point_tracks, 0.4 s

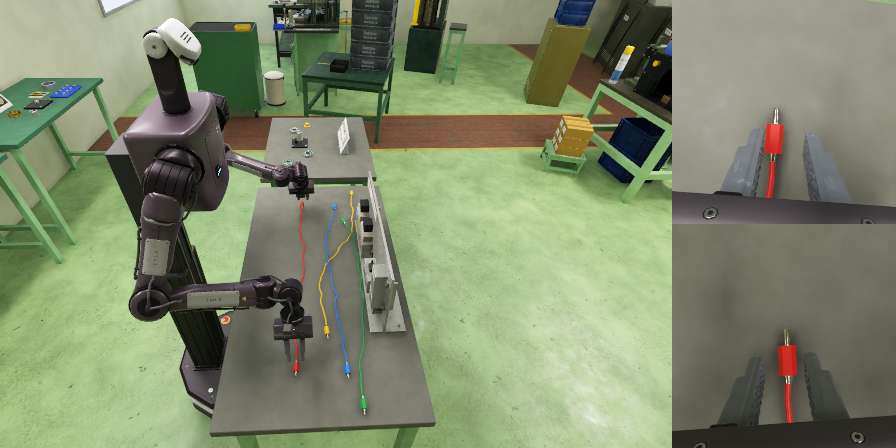R -120 396 1078, 4 96 26, -100 6 -6, 30. L -154 -126 1680, -1 39 92, 100 -4 3, 30. Base. Camera 1060, 2 -76 -65
0: (291.9, 319.6, 1.047)
1: (303.2, 354.7, 1.080)
2: (286.2, 356.0, 1.077)
10: (300.0, 183.4, 1.569)
11: (307.4, 195.8, 1.681)
12: (296.7, 196.2, 1.679)
base: (0.000, 0.000, 0.000)

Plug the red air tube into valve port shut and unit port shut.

0: (292.3, 321.5, 1.048)
1: (302.5, 356.7, 1.082)
2: (285.6, 357.6, 1.079)
10: (299.4, 184.5, 1.579)
11: (306.0, 197.2, 1.690)
12: (295.2, 197.6, 1.687)
